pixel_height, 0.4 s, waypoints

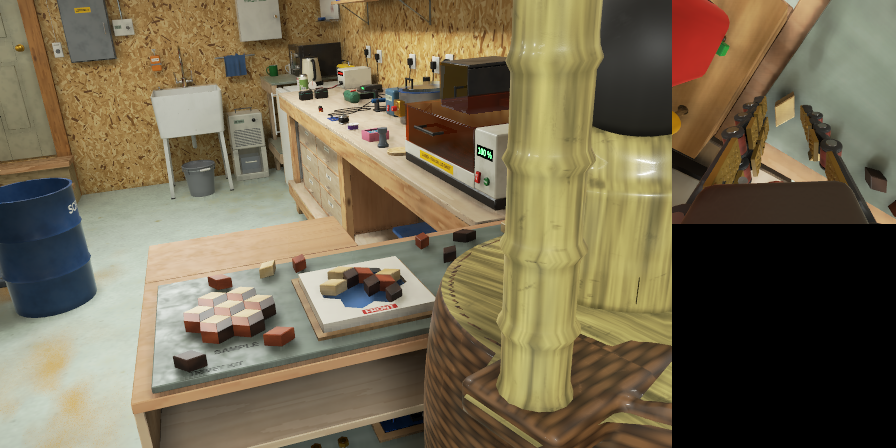R 443 430 1166, 0 100 0, -60 0 -80, 38. Base. Camera 499, -3 35 94, 100 7 0

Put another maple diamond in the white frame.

R549212049500499500478 B500501500
